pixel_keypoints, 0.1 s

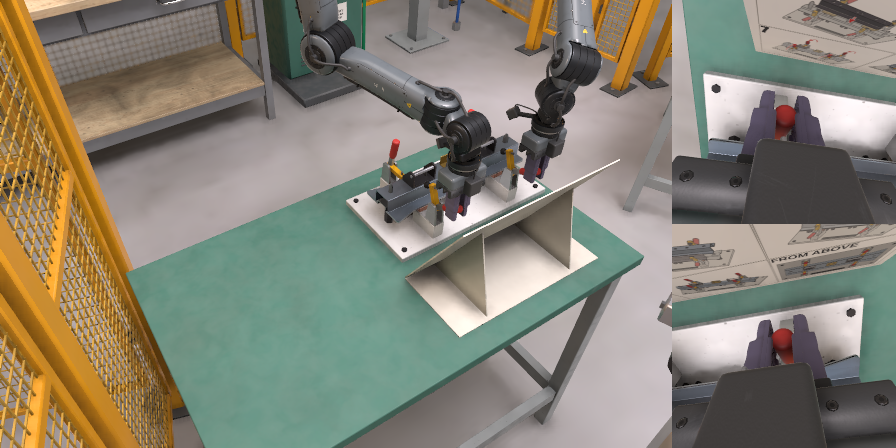R 268 -28 1252, 3 73 68, -85 37 -37, 19. L 472 -119 1339, 3 73 68, -85 37 -37, 18. Base. Camera 986, -2 -72 -69

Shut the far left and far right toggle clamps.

R620394497618455497608461500 L702341498686407500694401498
